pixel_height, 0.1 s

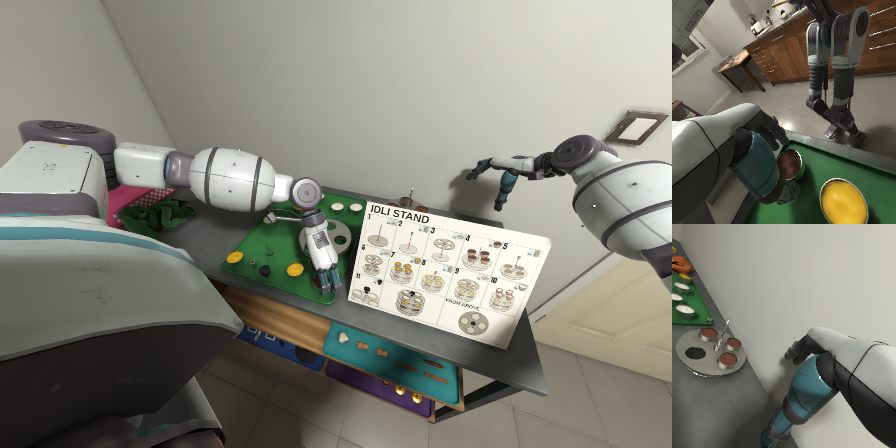R 501 435 625, -6 98 21, -27 -21 94, 119, tips 21 -14 152, 30 130 154, 6 130 154. L -42 570 375, 0 100 0, -51 0 86, 66, tips 21 -15 153, 34 -101 155, 9 -101 154. Base. Head 42 43. Camera 629, 0 69 73, 100 0 0

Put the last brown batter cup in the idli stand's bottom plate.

R484189194t500500500i500500500m500500500 L321278044500500500501t500500500i500500500m500500500 B500500500 E500500
